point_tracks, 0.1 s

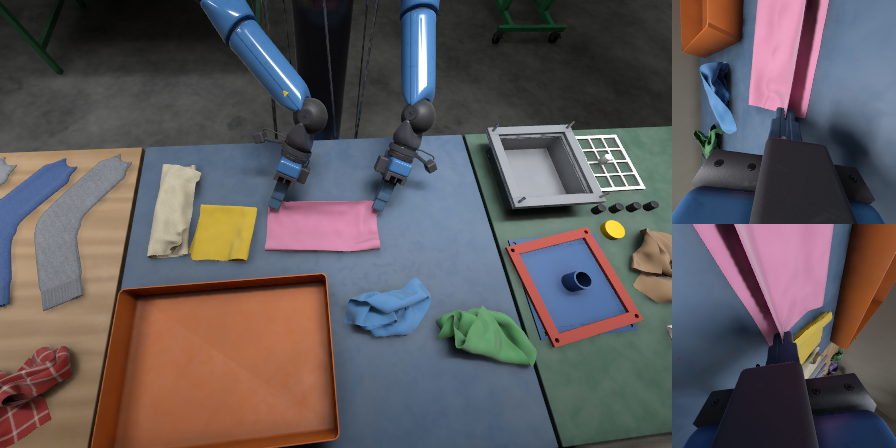R -150 -52 744, -42 81 41, 3 46 -89, 2. L 107 -49 758, -35 87 35, -3 -38 92, 2. Base. Camera 704, 6 -39 -92
0: (292.0, 158.1, 0.695)
1: (275.0, 200.1, 0.753)
2: (273.6, 203.6, 0.734)
10: (397.7, 158.7, 0.717)
11: (376.7, 202.3, 0.769)
12: (378.1, 205.1, 0.748)
base: (0.000, 0.000, 0.000)

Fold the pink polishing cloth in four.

0: (292.0, 158.4, 0.697)
1: (274.9, 200.3, 0.754)
2: (273.7, 203.6, 0.736)
10: (397.3, 158.5, 0.720)
11: (376.5, 202.0, 0.771)
12: (377.8, 204.5, 0.753)
